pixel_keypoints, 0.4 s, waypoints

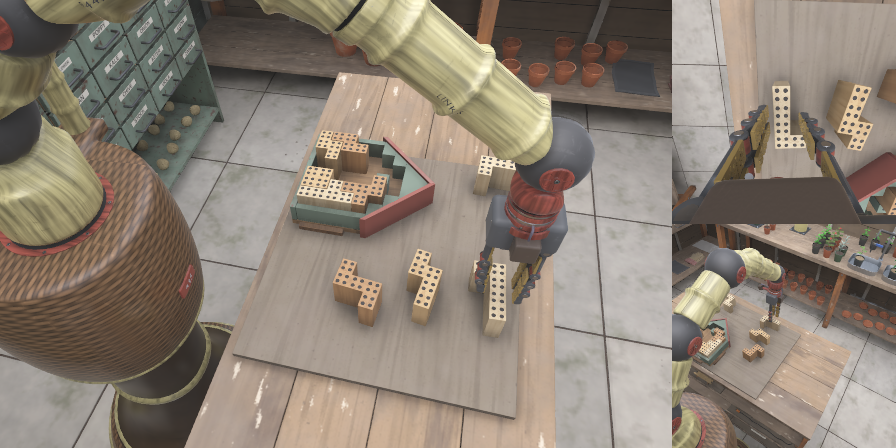R 256 92 770, 5 61 79, -98 -11 15, 41. Base. Camera 1646, -6 -62 -78

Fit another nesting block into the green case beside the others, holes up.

R682521497685593496644585498 B500500500
